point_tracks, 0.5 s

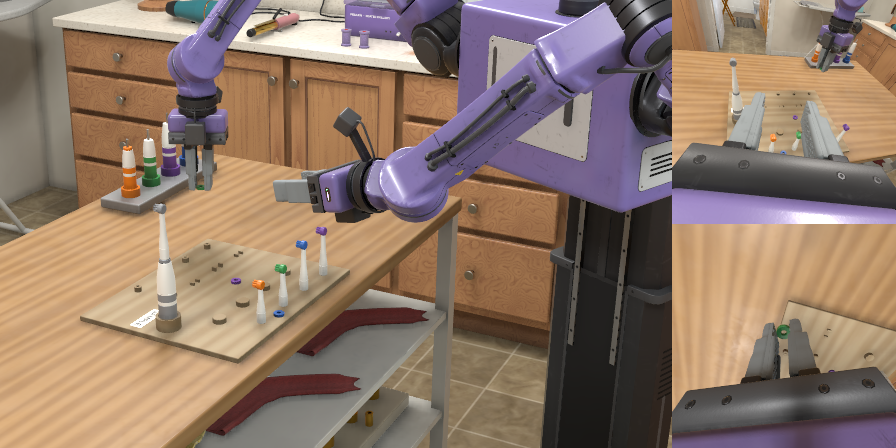R -231 -72 1860, -1 93 36, 100 1 -2, 15. L -53 -51 1466, -71 -2 71, 69 -26 68, 42. Base. Camera 742, 0 -93 -37
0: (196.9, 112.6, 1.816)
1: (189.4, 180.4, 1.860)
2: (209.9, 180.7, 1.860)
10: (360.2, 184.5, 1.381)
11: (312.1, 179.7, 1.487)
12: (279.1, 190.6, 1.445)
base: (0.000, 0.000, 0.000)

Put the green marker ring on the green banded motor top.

0: (167.5, 78.3, 1.924)
1: (163.2, 142.7, 1.971)
2: (179.0, 143.4, 1.968)
10: (360.2, 184.5, 1.381)
11: (312.0, 179.8, 1.487)
12: (279.0, 190.8, 1.444)
